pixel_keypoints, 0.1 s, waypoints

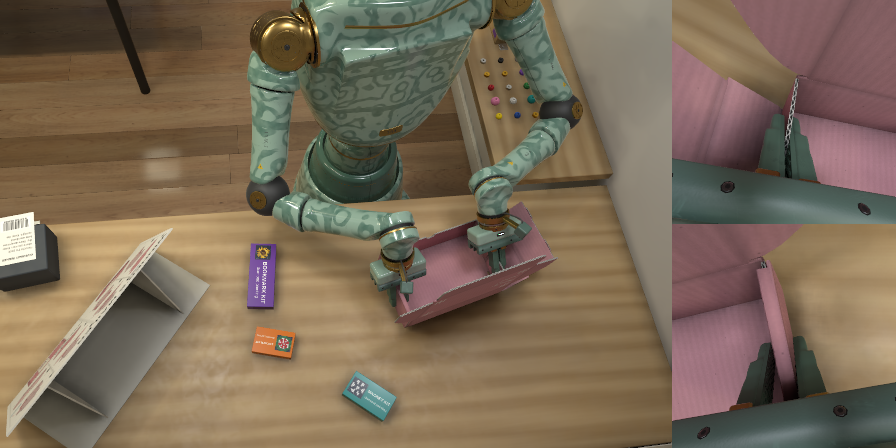R 140 165 1275, 9 72 68, -93 31 -20, 19. L 369 109 1300, 20 89 41, -93 30 -20, 2. Base. Camera 1243, 7 -42 -91

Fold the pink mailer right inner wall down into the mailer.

R558558508565608507552615508 L656500500658572499664569498 B500500500
